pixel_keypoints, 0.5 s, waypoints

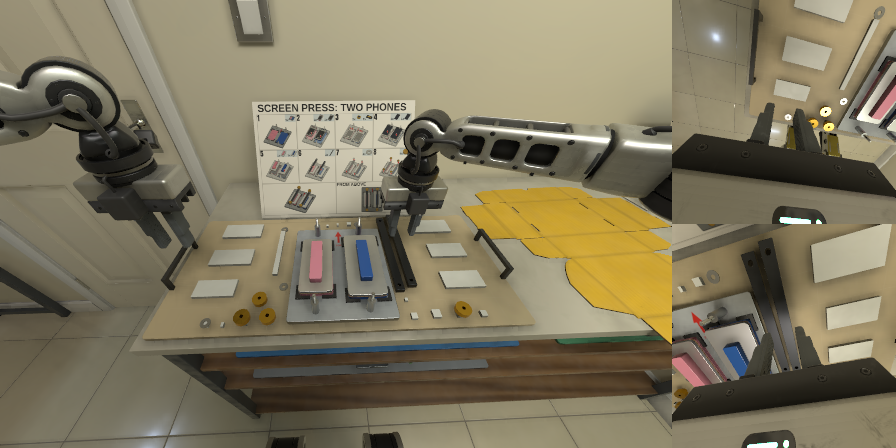R 146 12 495, 0 75 66, 100 -2 3, 32. L -264 25 367, 0 75 66, 100 -3 3, 28. Base. Camera 1230, 0 -75 -66

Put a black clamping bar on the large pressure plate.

R573463566551526556573525556 L294423501354520500324521500 B500500500
